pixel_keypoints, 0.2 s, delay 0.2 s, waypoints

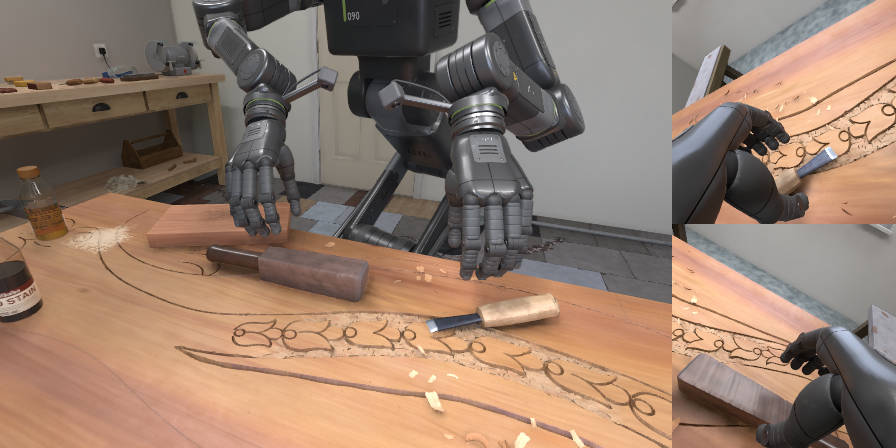R -73 -12 507, 24 94 24, -26 30 -92, 72, tips 15 3 124, 21 90 125, 4 91 125, -12 91 122, -28 92 108. L 152 33 430, 0 91 41, 3 -41 91, 58, tips 15 -10 124, 21 -83 126, 4 -84 125, -12 -84 122, -28 -86 110. Camera 339, 0 -90 -44

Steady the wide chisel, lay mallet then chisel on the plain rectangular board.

R431384501467495504441527495t500500500i500501500m500500500r500500500l500501500 L696429470655547487686607477t500501500m500500500r500500500l500500500
